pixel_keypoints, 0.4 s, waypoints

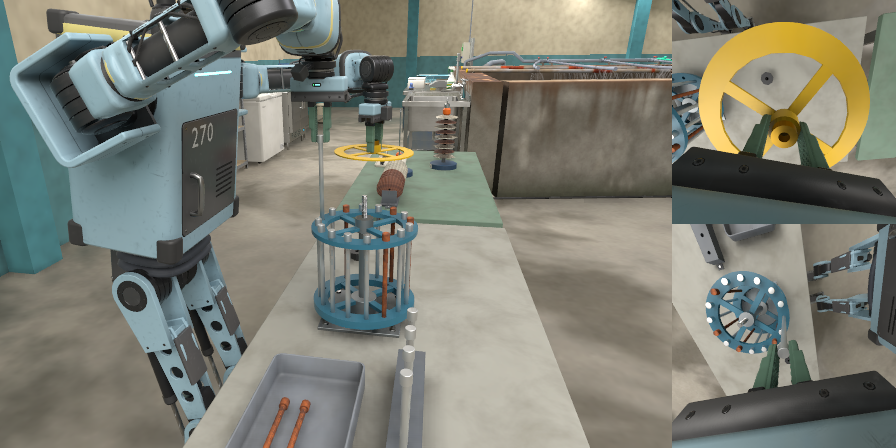R -33 -187 996, 1 94 34, -98 -5 18, 15. L 108 -218 1322, 0 94 35, 51 -30 81, 37. Base. Camera 571, -1 -94 -34

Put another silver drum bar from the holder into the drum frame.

R484368542490449542481449539 L538317499540381497533385502 B500500500
